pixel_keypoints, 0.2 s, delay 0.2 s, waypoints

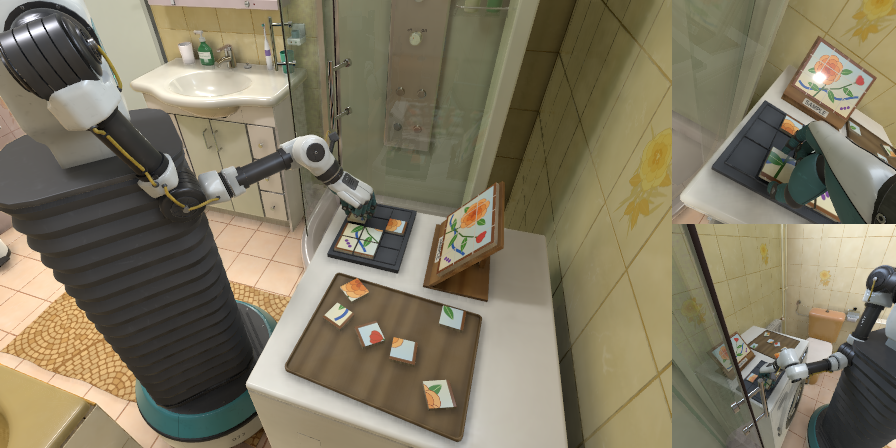R 61 -30 991, 8 66 75, 94 20 -28, 28, tips 15 17 125, 15 74 125, 7 45 63, -10 43 56, -22 41 51. Base. Camera 674, -4 -75 -66

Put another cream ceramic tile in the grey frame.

R520432499516481497528484501t501515498i502485497m500500500r500500500l501499501 B500500500
